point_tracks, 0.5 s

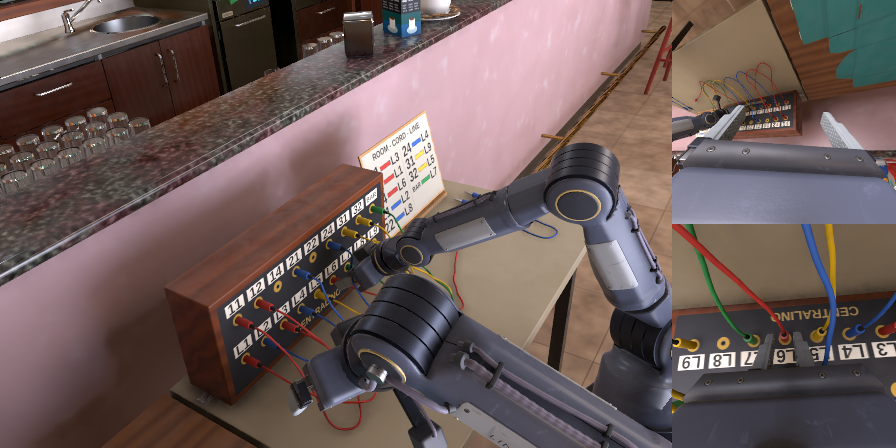R 22 114 1252, -57 37 73, -57 46 -68, 26. L 9 179 686, -21 42 88, -89 30 -35, 110. Base. Camera 832, -8 -85 -51
0: (382.5, 259.8, 1.164)
1: (351.9, 272.7, 1.268)
2: (339.3, 284.6, 1.237)
10: (370.9, 357.3, 0.580)
11: (290.5, 404.9, 0.663)
12: (392.7, 360.0, 0.709)
base: (0.000, 0.000, 0.000)

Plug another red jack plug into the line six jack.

0: (404.2, 236.3, 1.126)
1: (376.5, 250.4, 1.237)
2: (359.4, 263.1, 1.203)
10: (371.5, 357.4, 0.580)
11: (290.9, 405.0, 0.663)
12: (393.1, 360.0, 0.708)
